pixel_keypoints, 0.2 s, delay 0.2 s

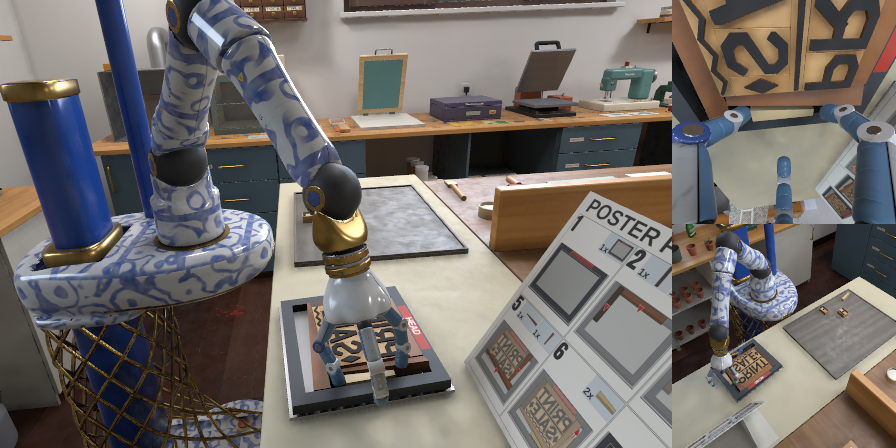R 49 204 567, 21 97 15, 90 -14 -41, 83, tips 0 -50 147, 46 26 147, -39 22 146. Base. Camera 452, -4 -92 -39

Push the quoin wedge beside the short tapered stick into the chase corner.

R537597505518721506594722503t500500500i501500500m500500500 B500500500
